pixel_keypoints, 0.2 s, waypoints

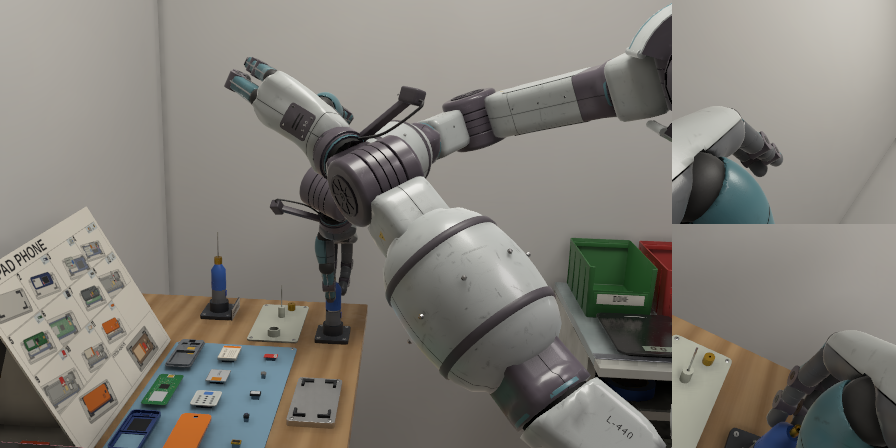R -4 125 1539, -2 96 27, 26 -25 93, 22, tips 21 35 153, 34 77 155, 9 77 154. L -53 -174 1060, -1 -27 96, 90 42 13, 119, tips 21 14 152, 30 -130 154, 6 -130 154. Base. Camera 630, 2 -96 -27

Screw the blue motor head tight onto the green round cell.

R498508500493601498500590502t500500500i500500500m500501500 L456322500 B500500500
